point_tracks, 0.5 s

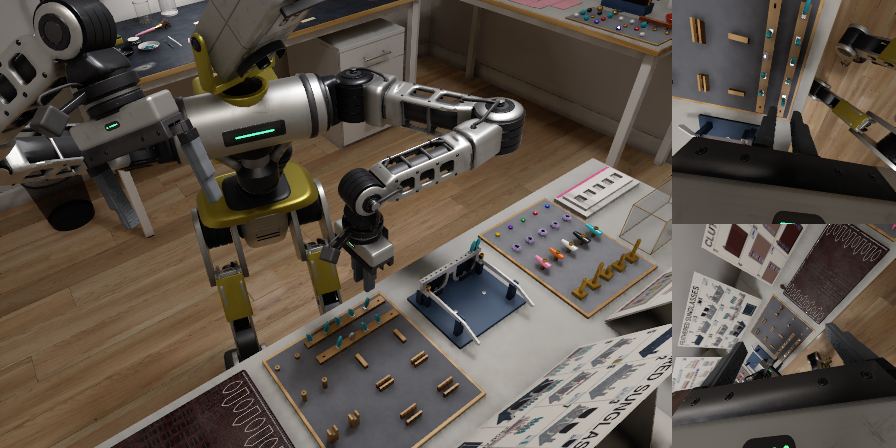R -198 -23 593, 35 87 34, -92 25 30, 110. L 52 104 931, 5 74 67, -57 -52 63, 20. Base. Camera 799, -5 -75 -66
0: (117.7, 108.1, 0.552)
1: (214.5, 189.0, 0.573)
2: (125.0, 217.9, 0.613)
10: (362.0, 231.8, 0.851)
11: (356.6, 272.5, 0.944)
12: (369.8, 285.3, 0.918)
base: (0.000, 0.000, 0.000)

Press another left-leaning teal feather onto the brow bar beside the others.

0: (117.7, 108.1, 0.552)
1: (214.5, 189.0, 0.573)
2: (125.0, 217.8, 0.613)
10: (362.5, 246.9, 0.875)
11: (357.1, 285.2, 0.968)
12: (369.9, 298.1, 0.942)
